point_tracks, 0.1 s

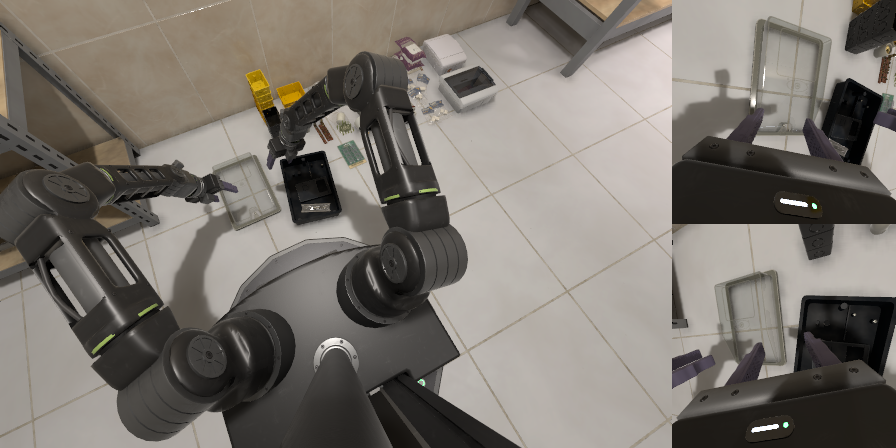R -206 -225 1005, -38 27 89, 80 -39 46, 68. L -394 -106 978, 18 3 98, 90 -40 -15, 68. Camera 1037, 0 -36 -93
0: (285.7, 144.0, 0.899)
1: (267.6, 164.7, 0.985)
2: (289.2, 157.8, 1.025)
10: (201.9, 187.8, 0.860)
11: (234.5, 187.7, 0.971)
12: (213.5, 198.2, 0.985)

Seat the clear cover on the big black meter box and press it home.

0: (276.5, 148.8, 0.925)
1: (256.7, 167.3, 1.004)
2: (277.7, 160.7, 1.050)
10: (197.8, 185.8, 0.885)
11: (230.8, 183.2, 0.992)
12: (211.3, 193.2, 1.012)
